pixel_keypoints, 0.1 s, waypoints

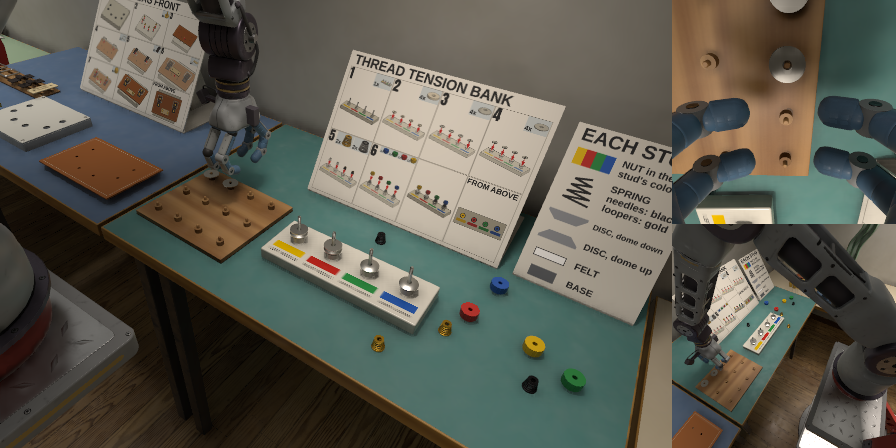R -193 -117 930, -6 79 61, 54 -49 69, 39, tips 18 -27 131, 18 28 131, -18 27 131, -18 -27 130. Base. Camera 575, 6 -78 -62

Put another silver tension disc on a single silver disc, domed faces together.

R395338519388429517410409520t500500500i500500500m500500500r500500500 B500499500
